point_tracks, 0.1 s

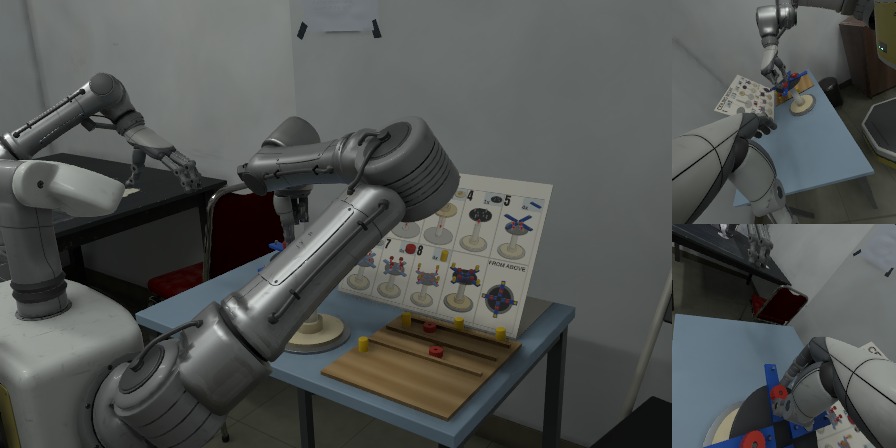R -89 31 1282, 4 95 30, -9 -30 95, 8, tips 16 34 134, 16 68 135, 7 49 68, -11 47 60. L -394 -71 1482, 5 95 31, -92 -7 37, 104, tips 6 35 118, 25 -136 118, 7 -137 118, -12 -138 114. Base. Camera 611, -5 -95 -31
0: (284.4, 178.3, 1.246)
1: (288.7, 241.5, 1.269)
2: (288.4, 236.8, 1.296)
3: (0.016, 0.034, 0.134)
4: (0.016, 0.068, 0.135)
5: (0.007, 0.049, 0.068)
6: (-0.011, 0.047, 0.060)
10: (150.4, 137.4, 1.445)
11: (134.9, 189.3, 1.505)
12: (180.9, 192.5, 1.459)
13: (0.006, 0.035, 0.118)
14: (0.025, -0.136, 0.118)
15: (0.007, -0.137, 0.118)
16: (-0.012, -0.138, 0.114)
base: (0.000, 0.000, 0.000)

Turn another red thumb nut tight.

0: (284.1, 178.3, 1.246)
1: (286.2, 240.6, 1.274)
2: (291.0, 237.3, 1.292)
3: (0.017, 0.050, 0.129)
4: (0.019, 0.053, 0.130)
5: (0.007, 0.048, 0.068)
10: (150.4, 137.3, 1.445)
11: (134.9, 189.3, 1.505)
12: (180.9, 192.4, 1.459)
13: (0.006, 0.035, 0.117)
base: (0.000, 0.000, -0.001)
